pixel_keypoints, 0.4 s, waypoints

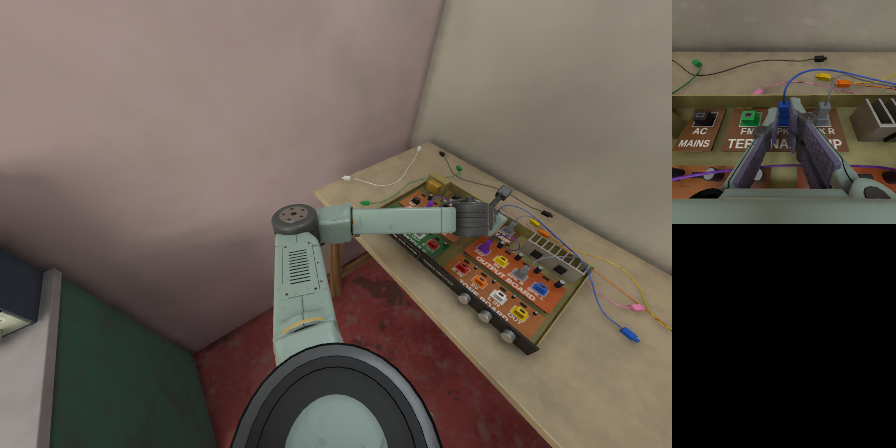R 443 -22 689, 67 -5 74, 61 61 -51, 12. Base. Camera 547, 0 -67 -74

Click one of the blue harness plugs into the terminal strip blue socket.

R645491512649488509657494518 B500500500
